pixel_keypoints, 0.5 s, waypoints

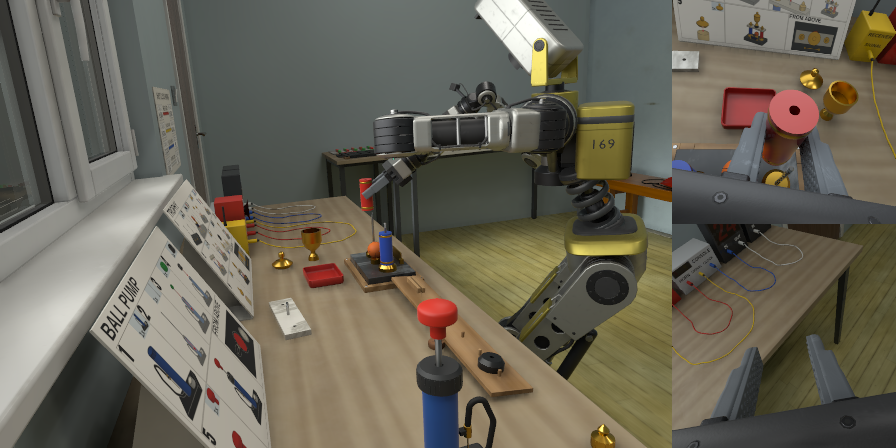R 333 -316 1691, -67 45 58, 53 -26 81, 40. L 81 -82 1293, -77 62 15, -1 -25 97, 29. Base. Camera 463, -8 -96 -25

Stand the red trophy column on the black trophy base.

R625330500 L569409514533451510534455517 B500500500
